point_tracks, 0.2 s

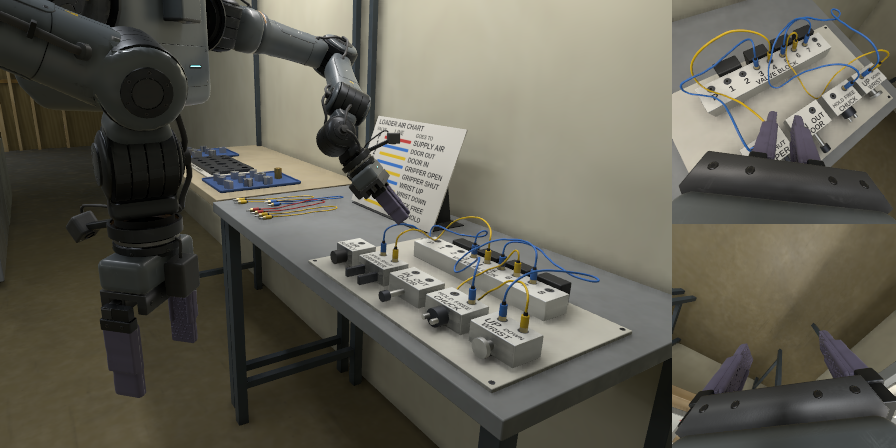R -188 139 544, -1 95 30, 23 -29 93, 94. L 135 -20 1061, 64 76 9, -22 29 -93, 22. Base. Camera 456, 1 -95 -30
0: (147.3, 248.0, 0.508)
1: (125.9, 385.1, 0.491)
2: (185.4, 327.9, 0.597)
10: (363.0, 168.9, 1.051)
11: (398.8, 216.2, 1.042)
12: (400.8, 210.7, 1.081)
base: (0.000, 0.000, 0.000)

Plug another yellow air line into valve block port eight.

0: (147.4, 247.9, 0.507)
1: (125.9, 385.1, 0.490)
2: (185.4, 328.0, 0.596)
10: (359.0, 160.9, 1.096)
11: (388.3, 209.5, 1.093)
12: (390.4, 204.4, 1.132)
base: (0.000, 0.000, -0.001)
